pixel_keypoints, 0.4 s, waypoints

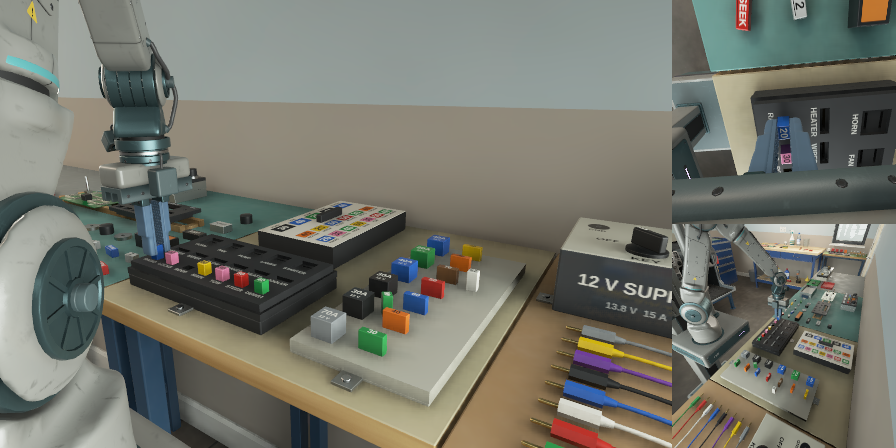R -259 29 660, 1 96 28, 56 -24 79, 11. Base. Camera 275, 0 -96 -29

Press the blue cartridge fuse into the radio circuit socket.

R312424507316549513329544500
